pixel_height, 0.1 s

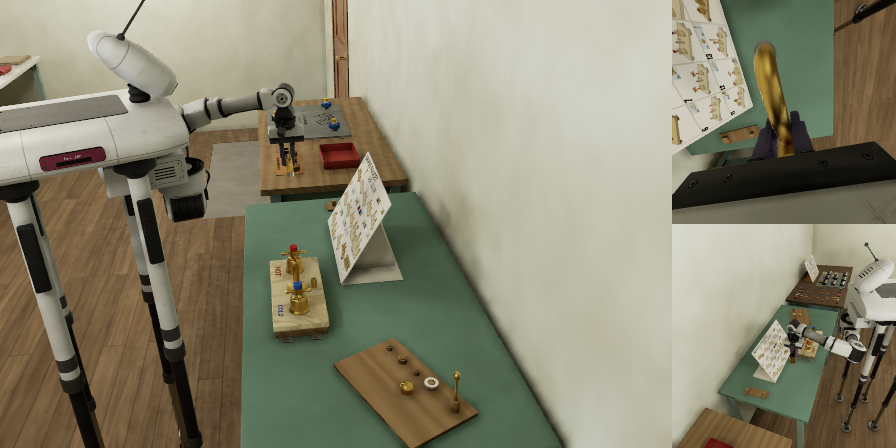R -181 750 1862, 0 100 1, -99 0 -17, 19. Base. Camera 1027, -1 47 88, 100 3 0

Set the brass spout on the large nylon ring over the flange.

R288174228499518500490 B500500500
